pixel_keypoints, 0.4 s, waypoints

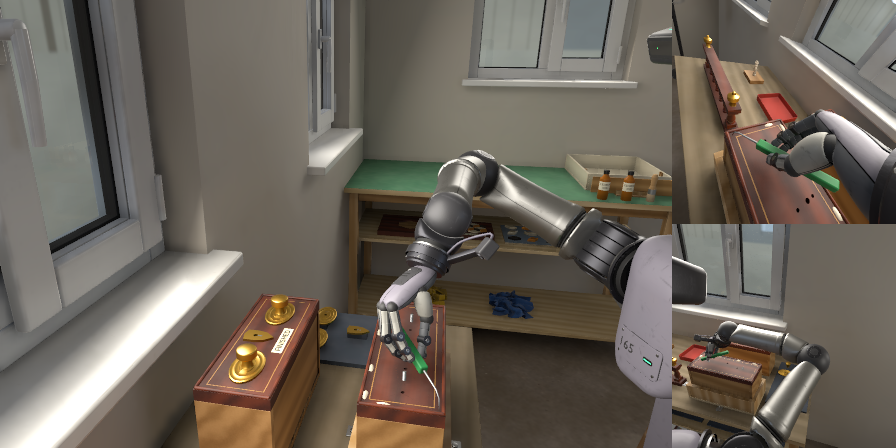R 103 172 681, 15 99 -6, -93 12 -36, 8, tips 12 27 105, 18 47 105, 4 47 106, -11 42 103. Base. Camera 603, 0 -94 -34

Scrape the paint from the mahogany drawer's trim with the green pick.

R516553513536681511522685515t500514495i499493497m500496498r501498499 B500500500
